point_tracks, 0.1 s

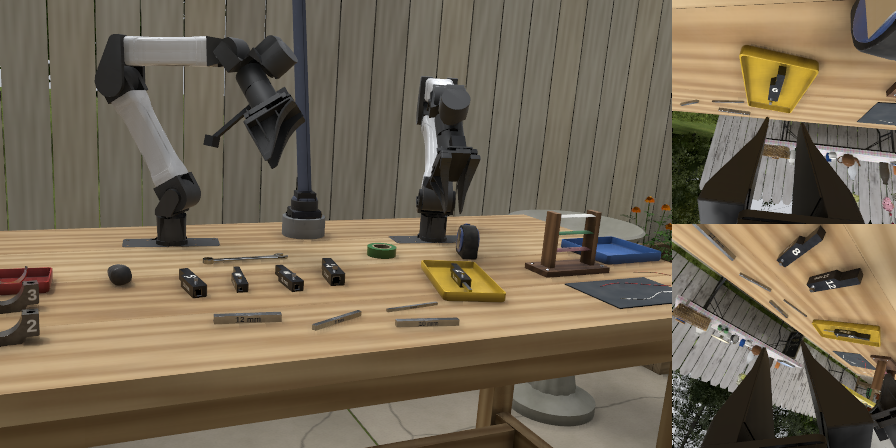R -124 -121 1223, 44 79 -42, 25 34 91, 32. L 237 -33 1337, 2 87 -49, 100 3 9, 29. Camera 360, 5 -98 -21
0: (243.3, 111.1, 1.273)
1: (263.2, 151.7, 1.200)
2: (272.8, 163.7, 1.247)
10: (445.5, 158.2, 1.396)
11: (463.4, 207.2, 1.339)
12: (439.9, 206.5, 1.335)

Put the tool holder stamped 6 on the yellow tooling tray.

0: (243.3, 111.0, 1.273)
1: (263.4, 151.7, 1.200)
2: (272.9, 163.5, 1.246)
10: (445.4, 158.4, 1.398)
11: (463.3, 207.5, 1.341)
12: (439.8, 206.7, 1.337)
